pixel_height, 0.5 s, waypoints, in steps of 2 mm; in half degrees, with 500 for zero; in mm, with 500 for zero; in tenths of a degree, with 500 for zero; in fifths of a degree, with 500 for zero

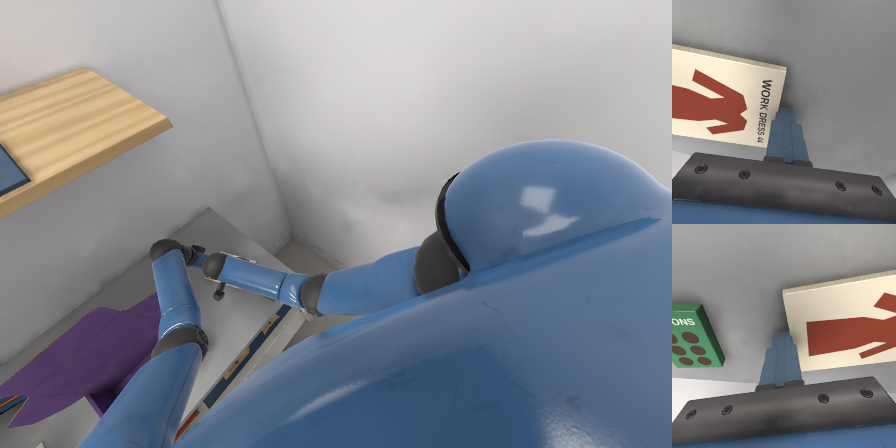R -322 819 297, 8 97 23, -97 2 26, 0. L -491 818 343, 5 97 24, -97 -1 26, 0. Base. Head -34 57. Camera 1675, 0 84 54, 100 0 0

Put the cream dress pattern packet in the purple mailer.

R246270446500500502501 L205259446500501498502 B500500500
